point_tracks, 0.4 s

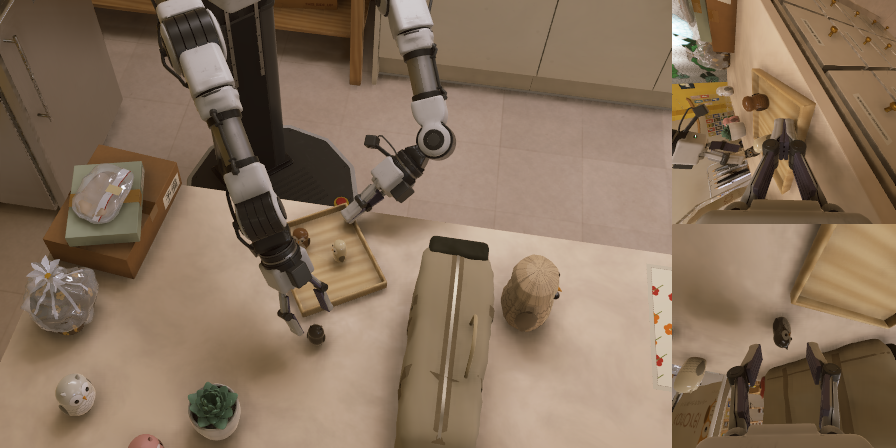R -44 159 1377, 35 79 50, 73 -57 39, 57. L 28 -19 1546, -75 63 21, 45 26 85, 0. Camera 1296, 0 -57 -82
0: (283.2, 261.7, 1.316)
1: (292.9, 328.1, 1.362)
2: (325.7, 301.0, 1.392)
10: (396.1, 173.6, 1.521)
11: (351.4, 214.5, 1.554)
12: (347.0, 211.8, 1.537)

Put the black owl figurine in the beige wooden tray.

0: (289.7, 282.5, 1.345)
1: (300.0, 346.1, 1.391)
2: (330.1, 320.6, 1.419)
10: (396.1, 174.6, 1.524)
11: (351.6, 215.3, 1.558)
12: (347.2, 212.6, 1.541)
